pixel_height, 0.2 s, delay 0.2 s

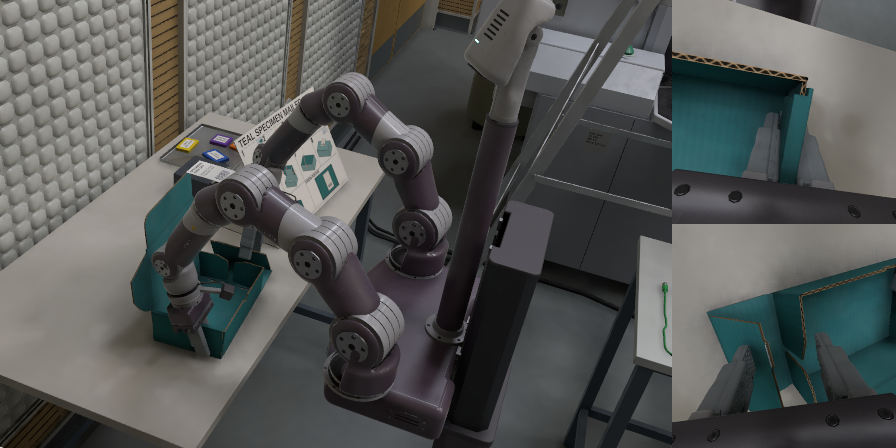R -86 1036 1404, -12 91 -39, -25 -41 -88, 60. L -154 1106 1147, 30 95 -8, -27 0 -96, 14. Base. Camera 1125, 6 55 83, 99 -11 0

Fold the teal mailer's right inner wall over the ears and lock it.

R238265079505500499499 L205349013499501495499 B500500500
